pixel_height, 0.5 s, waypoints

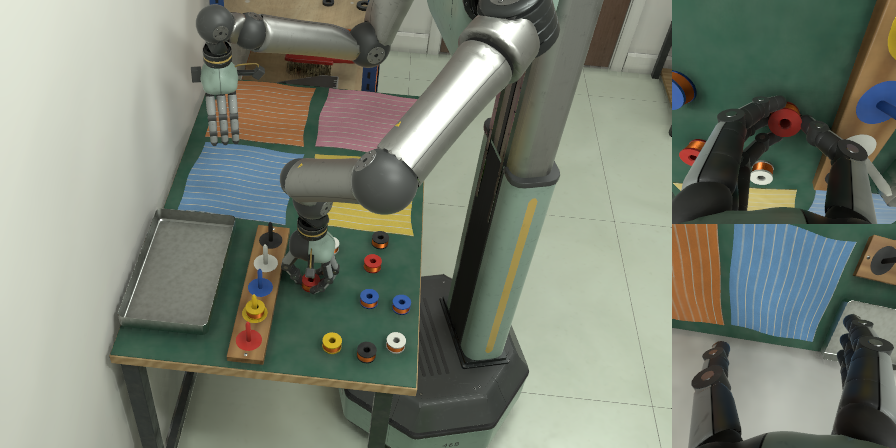R -207 1097 1405, 0 100 0, 17 0 -99, 126, tips 0 -75 145, 23 74 147, 0 74 147, -23 74 147. L 0 1270 1088, 1 100 0, -99 1 10, 32, tips 0 26 145, 23 -7 146, 0 -23 146, -23 -6 146. Base. Camera 1294, 3 71 70, 100 -4 0

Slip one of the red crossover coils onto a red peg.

R221116197500500500500 L307260091500500500486t500492497i500504499m500507498r500504498 B500500500
